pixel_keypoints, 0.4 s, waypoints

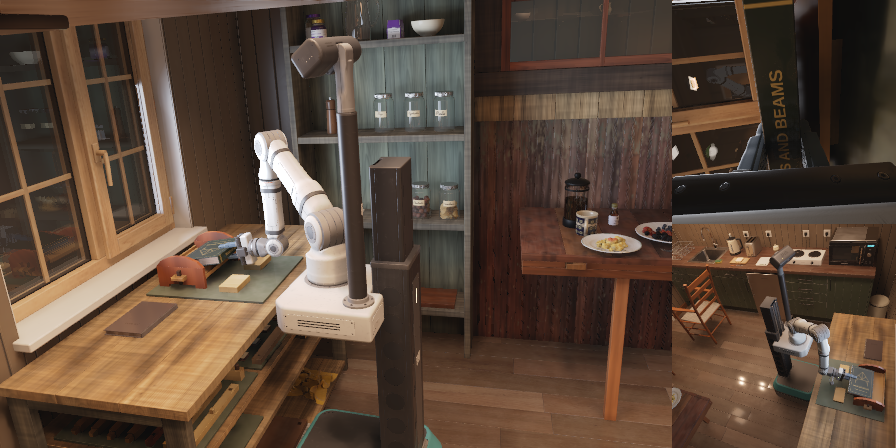R -423 103 2156, -94 12 33, 21 95 25, 30. Base. Camera 839, -7 -95 -31

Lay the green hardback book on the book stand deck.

R416537502385524499391559504
